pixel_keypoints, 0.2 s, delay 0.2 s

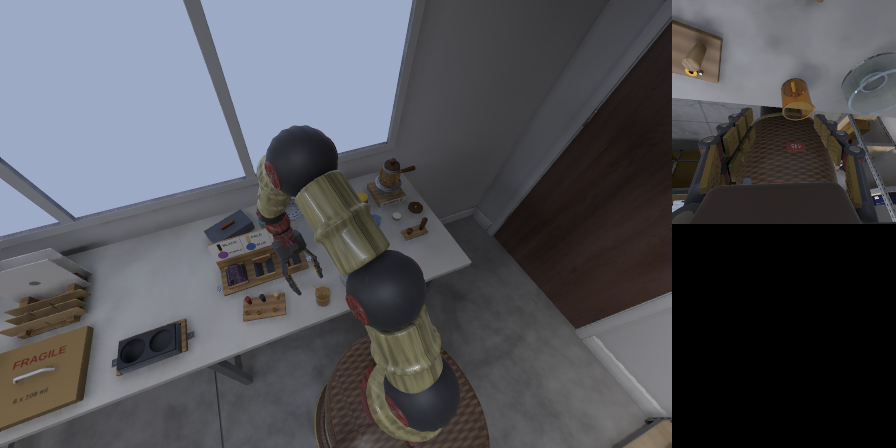R -95 193 917, 36 84 40, 81 -49 32, 80. Base. Camera 1807, 0 -60 -80

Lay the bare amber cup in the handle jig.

R464541533469598502493574507 B500500500
